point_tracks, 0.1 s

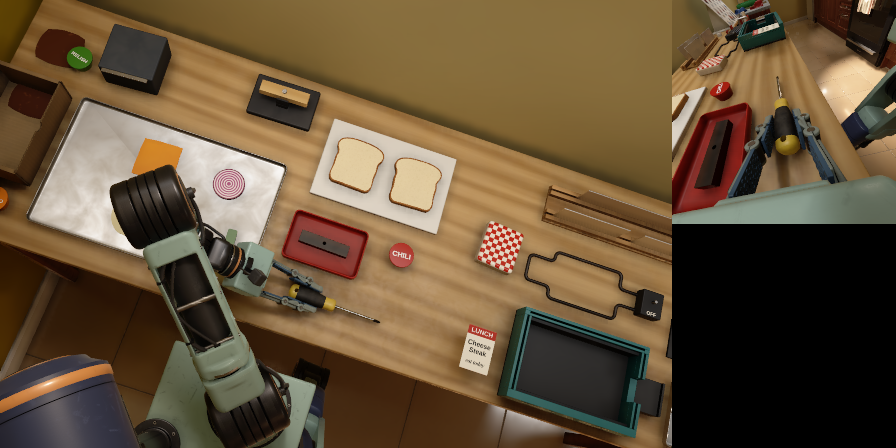R -57 152 1301, 76 41 50, -31 91 -28, 32. Base. Camera 1327, 11 -25 -96
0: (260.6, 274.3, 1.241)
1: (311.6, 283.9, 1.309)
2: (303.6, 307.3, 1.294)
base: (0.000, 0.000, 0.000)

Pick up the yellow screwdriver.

0: (260.8, 267.4, 1.215)
1: (309.8, 284.9, 1.279)
2: (306.7, 294.0, 1.274)
